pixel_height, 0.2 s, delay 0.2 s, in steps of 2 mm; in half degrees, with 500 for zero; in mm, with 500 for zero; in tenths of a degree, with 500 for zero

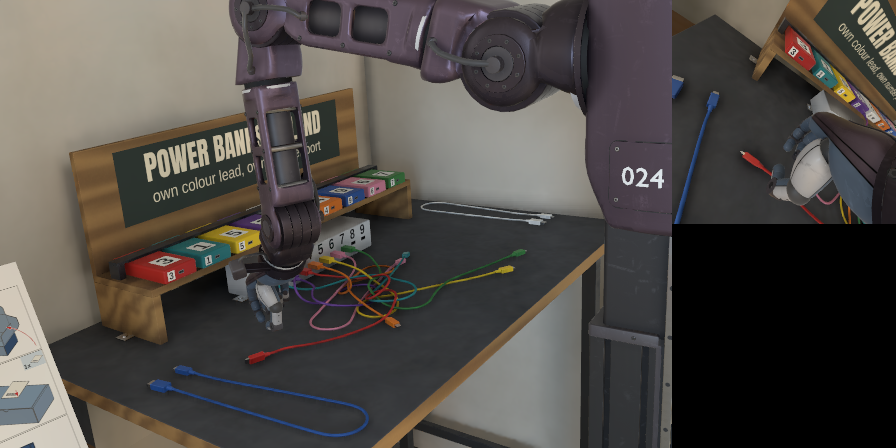R -137 433 961, 0 100 -1, -48 1 88, 11, tips 15 23 90, 14 56 91, 6 36 62, -8 34 55, -18 32 50. Base. Camera 1322, -2 29 96, 100 9 0

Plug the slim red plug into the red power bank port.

R266330442504499502494t500505500i501496500m500500499r500500500l500500500 B500500500
